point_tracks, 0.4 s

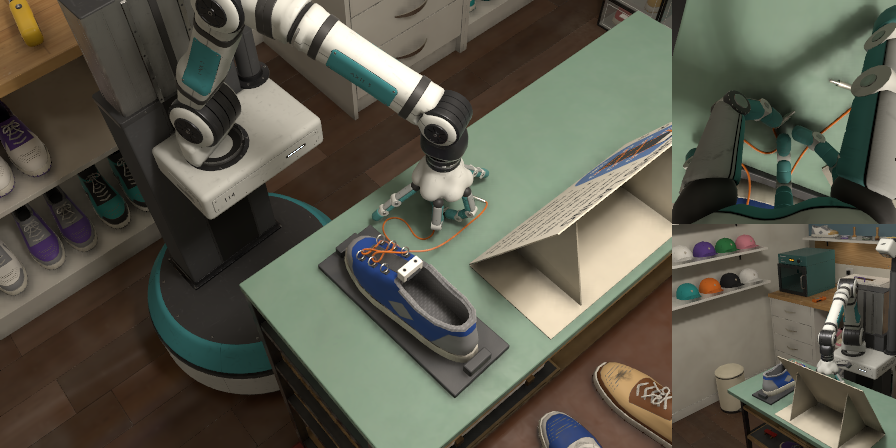R 195 -21 1354, 8 59 81, 39 72 -57, 19, tips 0 -17 133, 113 -37 129, 10 14 133, -10 14 133, -113 -37 129. Base. Camera 1114, -8 -58 -81
0: (441.6, 170.3, 1.258)
1: (434.5, 204.3, 1.365)
2: (444.3, 219.1, 1.343)
3: (0.000, -0.017, 0.133)
4: (0.113, -0.037, 0.129)
5: (0.010, 0.014, 0.133)
6: (-0.010, 0.014, 0.133)
7: (-0.113, -0.037, 0.129)
base: (0.000, 0.000, 0.000)

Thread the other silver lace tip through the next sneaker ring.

0: (439.0, 174.9, 1.264)
1: (432.0, 208.1, 1.372)
2: (442.0, 223.2, 1.350)
4: (0.112, -0.037, 0.129)
5: (0.011, 0.015, 0.133)
6: (-0.011, 0.014, 0.133)
7: (-0.113, -0.037, 0.128)
